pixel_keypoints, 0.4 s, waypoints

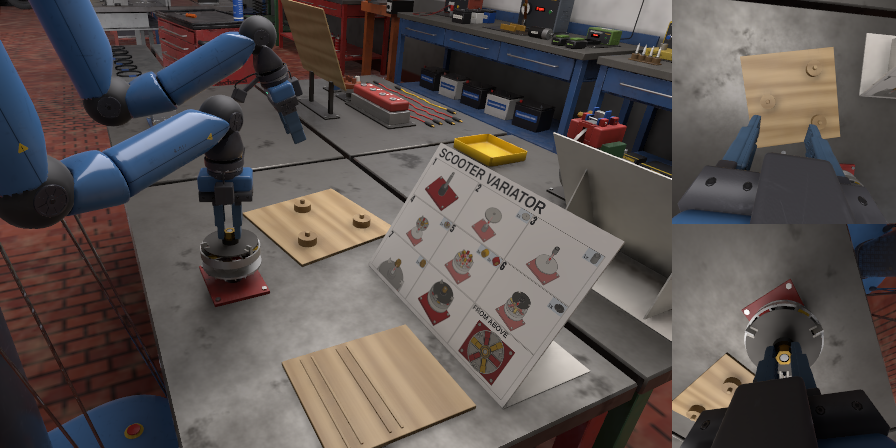R -206 12 946, -4 87 49, -99 2 -11, 20. L -95 -211 1122, 29 77 56, 33 47 -82, 60. Base. Camera 599, 4 -87 -49

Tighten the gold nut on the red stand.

R389423499408508500379509499 L439289500 B500500500
